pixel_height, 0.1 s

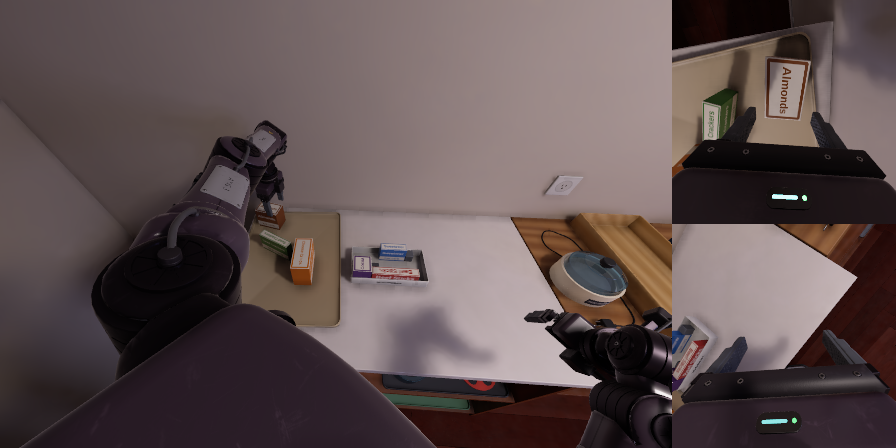R 455 537 166, 23 90 38, 61 17 -77, 110. L -225 626 672, 0 100 0, 29 0 96, 79. Base. Head 47 47. Camera 735, 0 74 68, 100 0 0

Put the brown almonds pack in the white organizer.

R558341198 L275208088500500500500 B500500500
